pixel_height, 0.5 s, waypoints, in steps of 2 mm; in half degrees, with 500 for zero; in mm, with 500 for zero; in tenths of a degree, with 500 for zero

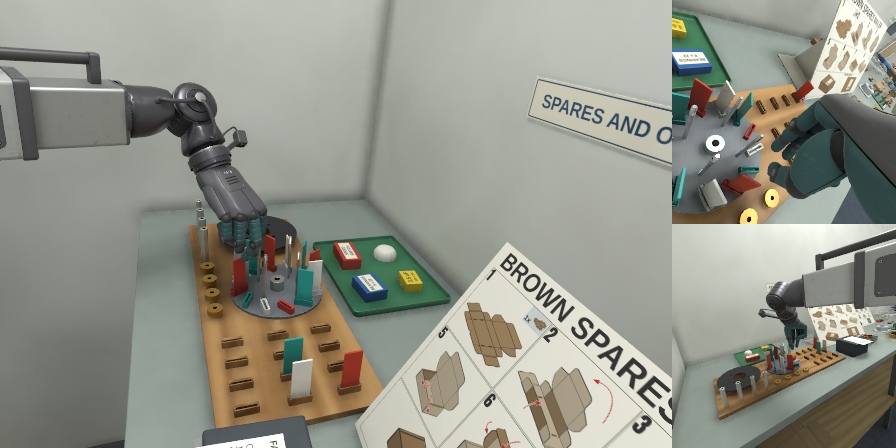R -116 364 636, 1 100 1, 77 0 -64, 10, tips 15 35 122, 24 60 122, 6 61 123, -8 31 79, -18 32 70. Base. Camera 1335, 4 43 90, 100 -9 0

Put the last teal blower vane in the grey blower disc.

R291314482516555487499t499500500i500500500m500501500r500500500l500500500 B500500500
